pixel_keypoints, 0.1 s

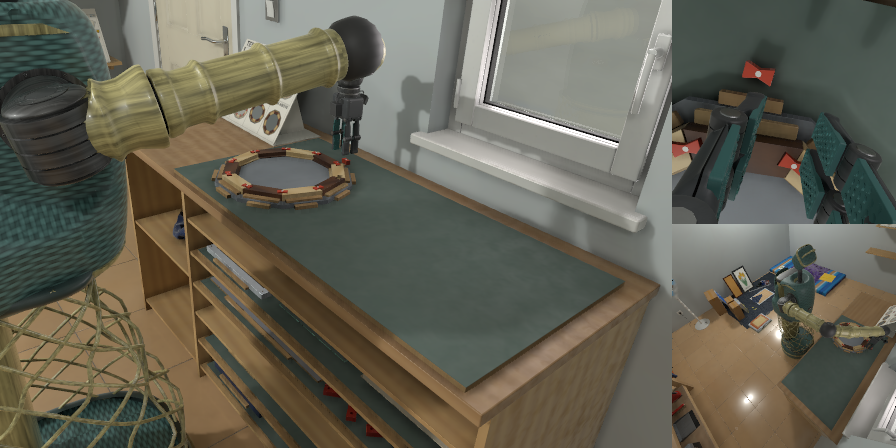R 26 -228 1596, -6 89 46, 54 41 -73, 38. Base. Camera 625, 5 -88 -46

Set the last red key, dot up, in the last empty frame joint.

R514320524506374524517383524
